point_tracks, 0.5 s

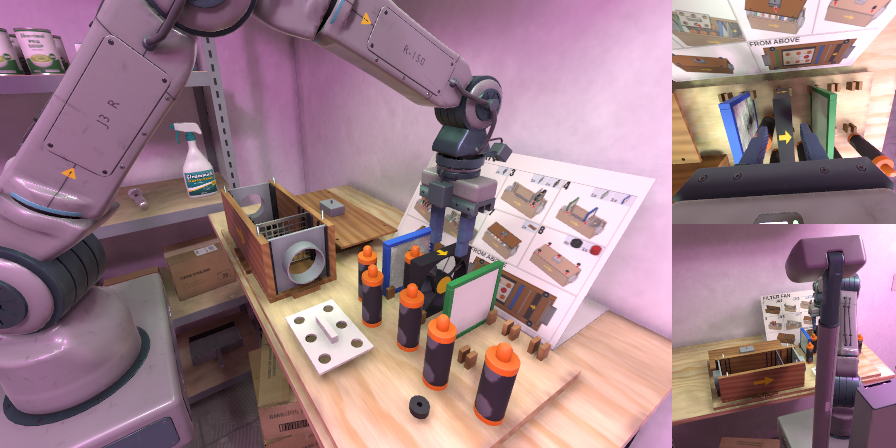R 194 31 533, 4 90 43, 49 36 -79, 45. Base. Camera 416, -4 -90 -42
0: (456.7, 173.3, 0.482)
1: (433.4, 233.8, 0.559)
2: (463.0, 249.0, 0.507)
base: (0.000, 0.000, 0.000)

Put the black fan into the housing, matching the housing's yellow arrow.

0: (451.3, 209.1, 0.507)
1: (429.8, 262.3, 0.584)
2: (457.7, 279.5, 0.532)
